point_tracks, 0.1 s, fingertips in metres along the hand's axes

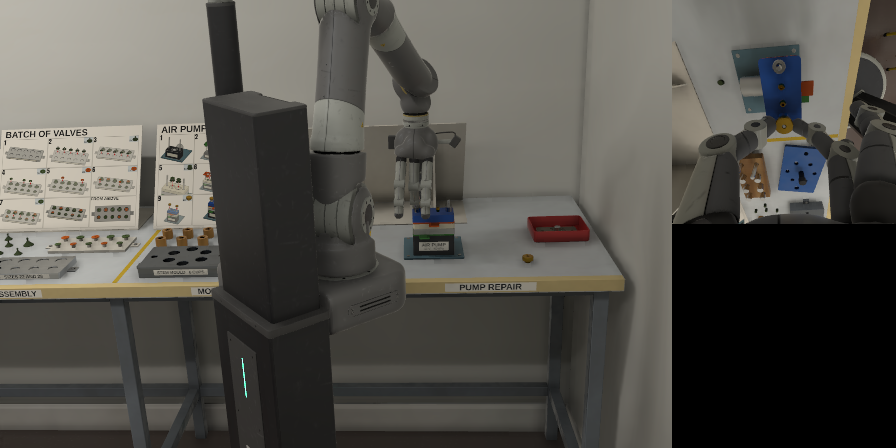R 193 -62 1870, 5 94 33, -21 33 -92, 19, tips 0 -22 175, 30 94 176, 0 20 178, -30 95 176. Base. Camera 1521, -5 -94 -33
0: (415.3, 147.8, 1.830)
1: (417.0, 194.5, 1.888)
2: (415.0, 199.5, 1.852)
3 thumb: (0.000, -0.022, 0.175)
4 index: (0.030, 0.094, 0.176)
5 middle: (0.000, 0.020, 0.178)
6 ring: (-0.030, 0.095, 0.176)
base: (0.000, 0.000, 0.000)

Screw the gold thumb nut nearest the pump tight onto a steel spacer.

0: (415.3, 147.5, 1.830)
1: (416.0, 195.0, 1.882)
2: (416.0, 198.4, 1.857)
3 thumb: (0.000, -0.023, 0.175)
5 middle: (0.000, 0.021, 0.178)
